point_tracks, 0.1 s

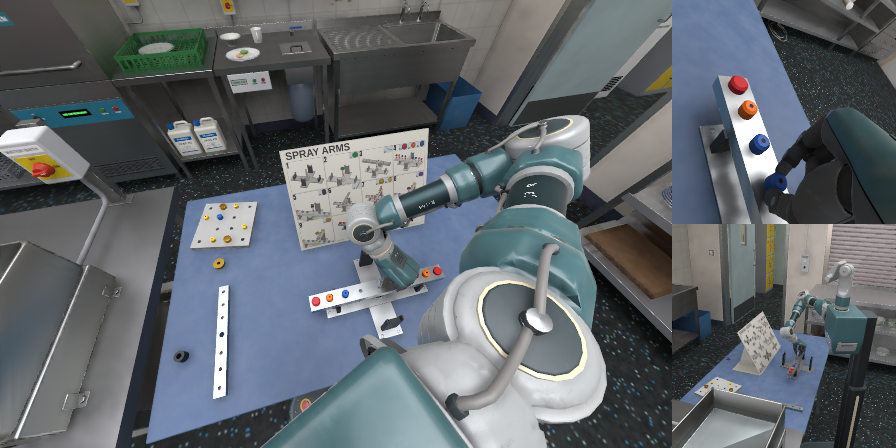R 165 145 597, 6 61 79, 86 37 -35, 4, tips 15 34 124, 15 62 125, 7 45 62, -10 43 56, -22 42 51. Base. Head -35 54. Camera 652, 0 -58 -81
0: (405.6, 255.4, 0.501)
1: (392.6, 275.5, 0.601)
2: (401.4, 279.7, 0.592)
3: (0.015, 0.034, 0.124)
4: (0.015, 0.062, 0.125)
5: (0.007, 0.045, 0.062)
6: (-0.010, 0.043, 0.056)
7: (-0.022, 0.042, 0.051)
base: (0.000, 0.000, 0.000)
head: (-0.607, 0.949)

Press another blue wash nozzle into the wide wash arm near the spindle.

0: (405.6, 256.0, 0.504)
1: (393.4, 276.3, 0.603)
2: (400.5, 279.7, 0.596)
3: (0.017, 0.052, 0.117)
4: (0.018, 0.043, 0.118)
7: (-0.021, 0.042, 0.050)
